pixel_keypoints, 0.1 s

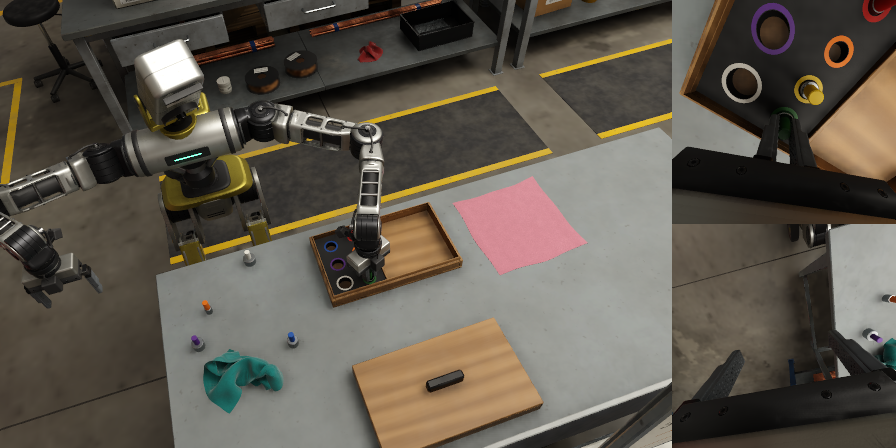R -630 170 1240, 8 62 78, 95 -28 13, 110. L 91 137 1408, 7 61 79, 76 -54 35, 14. Base. Camera 1238, -8 -62 -78

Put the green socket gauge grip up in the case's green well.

R212563500 L531536500539566502526581498
